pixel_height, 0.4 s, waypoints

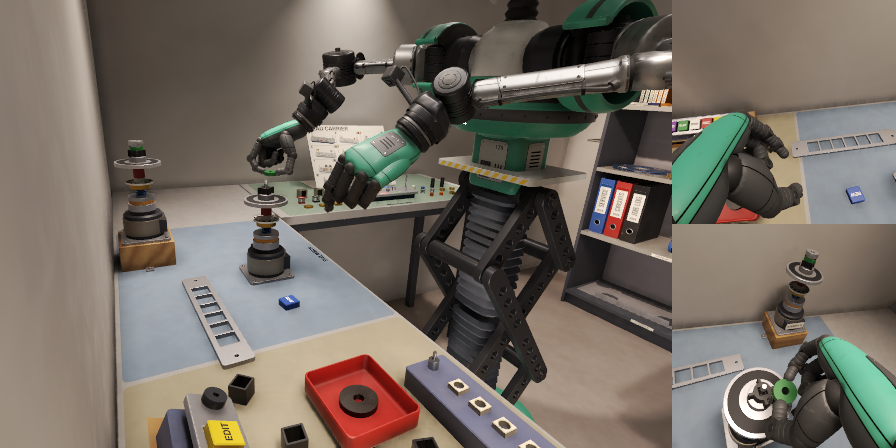R -138 184 881, -7 94 -34, -98 0 22, 13, tips 18 27 107, 18 65 108, 6 44 66, -10 42 59, -21 41 53. L 17 160 599, -33 87 35, 73 0 68, 19, tips 15 -23 124, 15 -71 126, 6 -43 74, -10 -41 66, -21 -39 59. Base. Camera 408, 2 31 95, 100 -5 0

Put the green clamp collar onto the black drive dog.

R265179222500500500497t499502499i500496499m500500500r500500501l500501500 L341201249500500500499t500500500i500501500m500500500r500500500l500500499 B500500500
